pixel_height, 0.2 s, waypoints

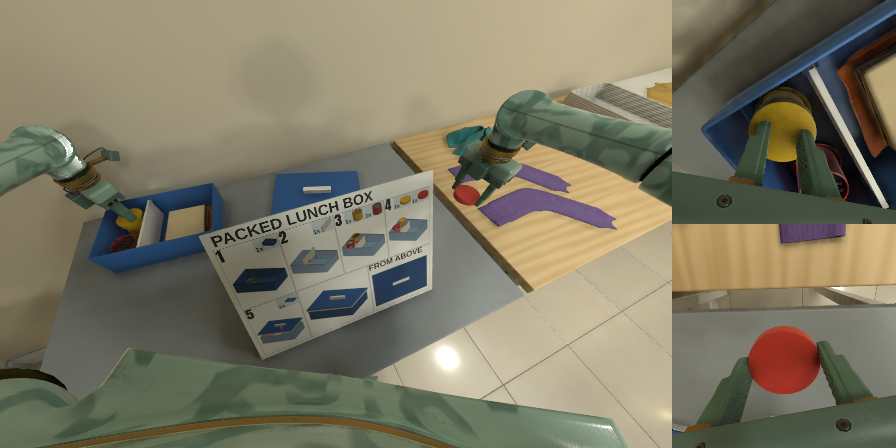R 348 432 409, 1 100 1, 56 0 -83, 62. L -569 479 374, 0 100 1, 89 0 -46, 26. Base. Head 7 54. Camera 552, 0 81 58, 100 0 0

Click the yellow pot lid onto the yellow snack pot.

R467192120500500500489 L127216063 B500500500
